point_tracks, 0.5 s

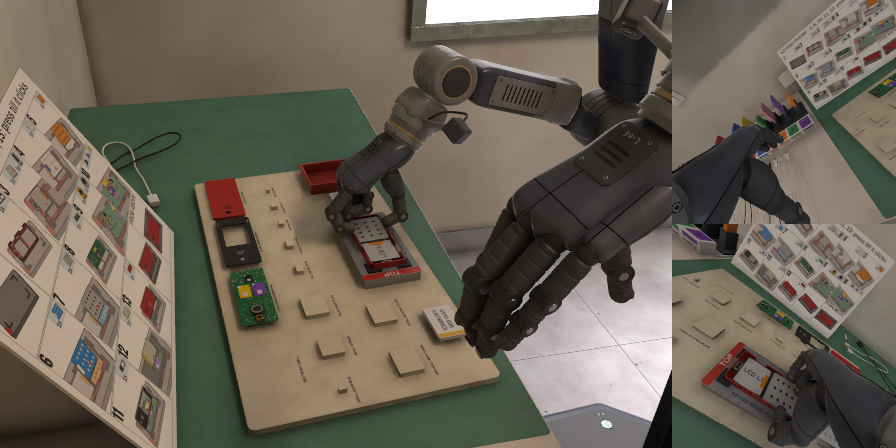R 46 11 947, 3 88 48, -96 17 -24, 24, tips 16 20 106, 16 74 107, 6 44 67, -10 42 60, -22 40 54. L 148 54 470, 0 84 55, 96 -15 23, 96, tips 15 12 123, 21 -106 124, 4 -106 125, -13 -107 122, -28 -104 102. Base. Camera 1350, 0 -84 -54
0: (366.5, 151.5, 0.889)
1: (382.2, 228.2, 0.952)
2: (352.6, 233.5, 0.941)
3: (0.016, 0.020, 0.106)
4: (0.016, 0.074, 0.107)
5: (0.006, 0.044, 0.067)
6: (-0.010, 0.042, 0.060)
7: (-0.022, 0.040, 0.054)
10: (582.0, 146.0, 0.404)
11: (619.4, 286.9, 0.483)
12: (471.1, 316.0, 0.456)
13: (0.015, 0.012, 0.123)
14: (0.021, -0.106, 0.124)
15: (0.004, -0.106, 0.125)
16: (-0.013, -0.107, 0.122)
17: (-0.028, -0.104, 0.102)
base: (0.000, 0.000, 0.000)

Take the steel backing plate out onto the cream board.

0: (366.5, 148.5, 0.887)
1: (381.6, 225.7, 0.949)
2: (353.2, 230.7, 0.940)
3: (0.016, 0.021, 0.106)
4: (0.016, 0.071, 0.106)
5: (0.006, 0.044, 0.069)
6: (-0.010, 0.041, 0.061)
7: (-0.021, 0.040, 0.056)
10: (582.0, 146.3, 0.404)
11: (619.3, 287.1, 0.483)
12: (471.0, 316.2, 0.456)
